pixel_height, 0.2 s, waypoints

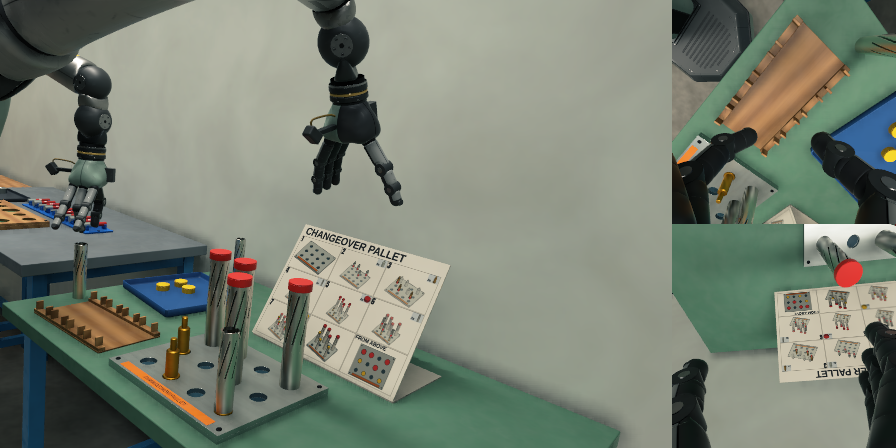R 50 98 909, 23 94 26, -75 0 66, 126, tips 0 -75 145, 23 74 147, 0 74 147, -23 74 147. L -535 286 1238, 0 100 -1, 2 1 100, 45, tips 0 32 144, 23 -101 131, 0 -30 146, -23 -102 130. Base. Camera 524, 2 18 98, 99 -12 0

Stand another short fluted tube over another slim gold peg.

R358187426i500500500m500500500 L085221230501500501501t500499500i500497497m500499500r500501501 B500500500
